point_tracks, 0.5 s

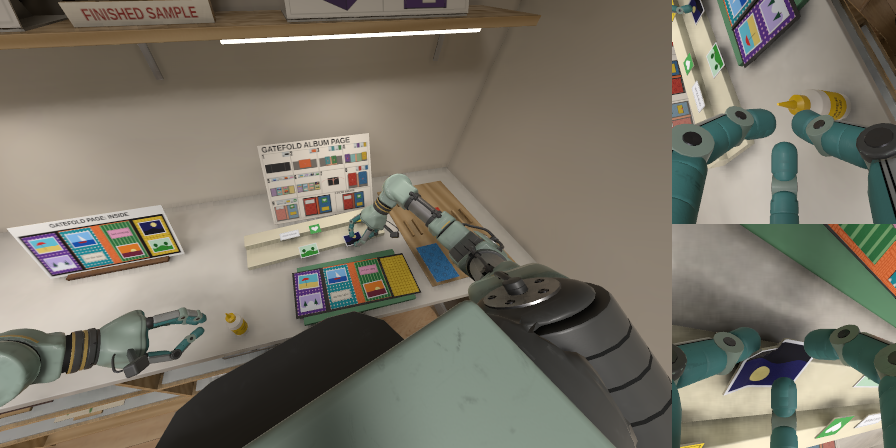R 78 55 812, -45 69 57, -84 -11 -53, 33, tips 0 -26 145, 20 12 145, -21 12 144. L -302 216 483, 60 11 79, 24 92 -31, 14, tips 0 15 147, 13 -7 147, -14 -7 147. Base. Head -29 49. Camera 685, 0 -66 -75
0: (374.5, 214.6, 0.744)
1: (362.1, 238.7, 0.826)
2: (350.6, 237.7, 0.798)
3: (0.000, -0.026, 0.145)
4: (0.020, 0.012, 0.145)
5: (-0.021, 0.012, 0.144)
10: (119.4, 340.3, 0.388)
11: (195.5, 331.6, 0.478)
12: (194.7, 315.0, 0.489)
13: (0.000, 0.015, 0.147)
14: (0.013, -0.007, 0.147)
15: (-0.014, -0.007, 0.147)
base: (0.000, 0.000, 0.000)
head: (-0.498, 0.850)

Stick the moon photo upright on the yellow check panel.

0: (374.8, 213.5, 0.743)
1: (361.6, 237.6, 0.824)
2: (351.7, 236.7, 0.799)
3: (0.000, -0.021, 0.146)
4: (0.017, 0.010, 0.145)
5: (-0.019, 0.011, 0.144)
10: (119.4, 340.2, 0.388)
11: (195.6, 331.6, 0.478)
12: (194.8, 314.9, 0.489)
14: (0.014, -0.007, 0.146)
15: (-0.014, -0.007, 0.146)
